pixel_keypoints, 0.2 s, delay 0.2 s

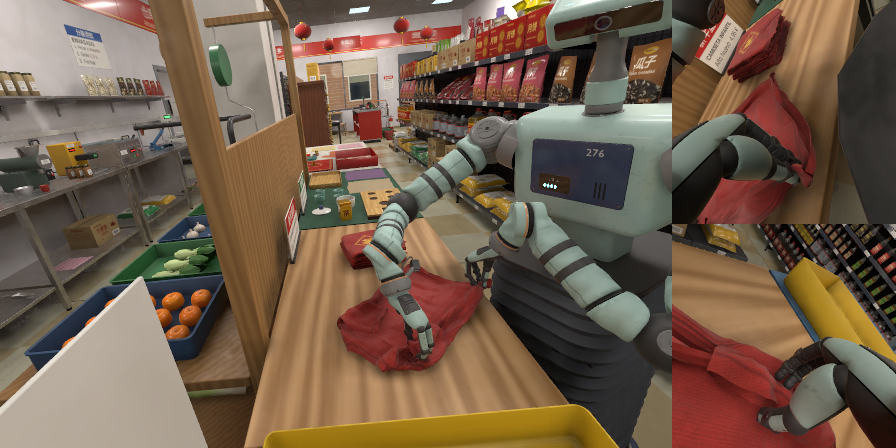R 167 252 658, 10 92 37, 36 31 -88, 33, tips 13 17 104, 18 62 105, 3 62 105. L 363 147 792, 17 94 31, 78 6 -62, 0, tips 10 -34 106, 19 -42 106, 4 -46 107. Base. Camera 1333, -10 -92 -37

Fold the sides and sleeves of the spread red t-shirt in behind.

R578609501571668506588695498t500497500i500503500m501504500 L643521499649588500640586500t506474490i497515493m500510495 B500500500
